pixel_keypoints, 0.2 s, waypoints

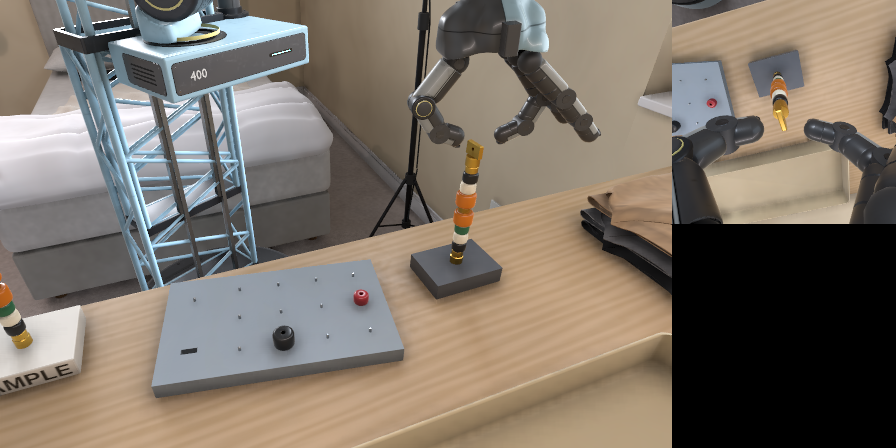R 181 -105 582, 8 82 56, 99 -10 2, 39, tips 0 -32 156, 30 124 157, 0 30 160, -30 124 157. Camera 466, -2 -83 -56

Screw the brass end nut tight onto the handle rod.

R652235502623387492655371522t500498504m500496499
